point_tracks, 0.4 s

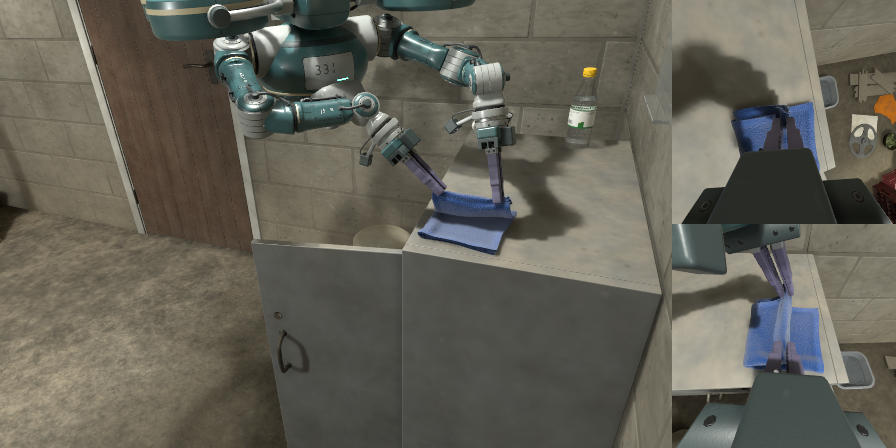R 217 -76 1030, 69 72 1, -49 48 -73, 7. L 325 -55 978, 14 98 14, -53 19 -83, 8. Camera 1435, -7 -87 -49
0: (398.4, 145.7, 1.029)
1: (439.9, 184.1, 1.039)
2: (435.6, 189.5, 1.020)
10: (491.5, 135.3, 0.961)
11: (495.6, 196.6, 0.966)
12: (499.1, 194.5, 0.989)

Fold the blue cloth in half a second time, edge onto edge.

0: (396.7, 156.6, 1.030)
1: (438.0, 195.7, 1.037)
2: (433.1, 201.2, 1.018)
10: (490.4, 147.8, 0.963)
11: (494.5, 208.8, 0.964)
12: (497.6, 207.4, 0.984)
